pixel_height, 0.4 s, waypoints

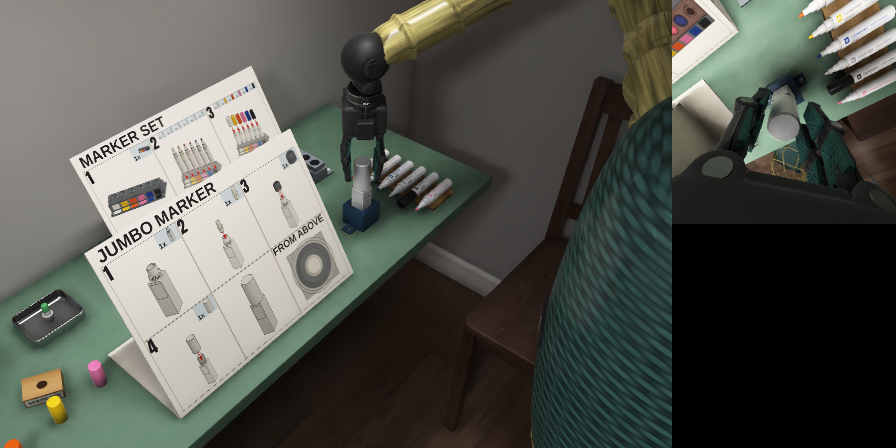R 50 793 1079, 0 100 0, 100 0 3, 44. Camera 933, 0 66 75, 100 0 0

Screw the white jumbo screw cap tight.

R361165140500407500500
